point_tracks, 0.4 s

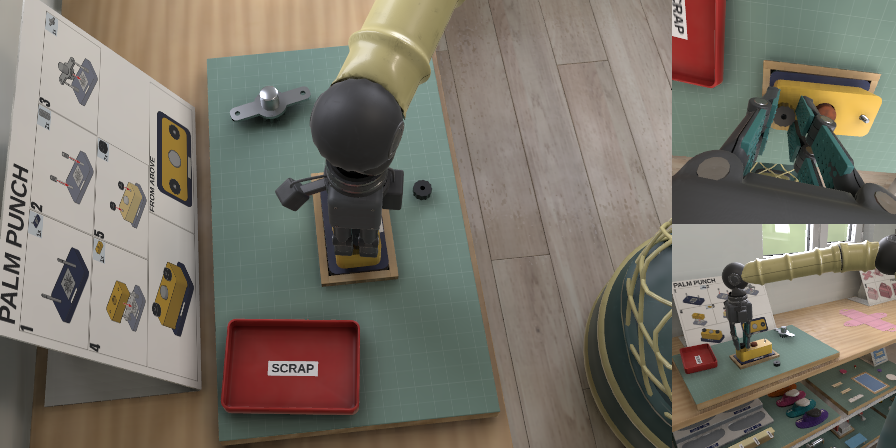R 25 11 955, 2 45 89, 8 -89 45, 22. Camera 964, -3 -45 -89
0: (356.0, 182.6, 0.848)
1: (354.9, 248.0, 0.946)
2: (357.4, 216.7, 0.965)

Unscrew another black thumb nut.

0: (357.0, 182.9, 0.848)
1: (361.2, 246.0, 0.947)
2: (352.7, 218.8, 0.964)
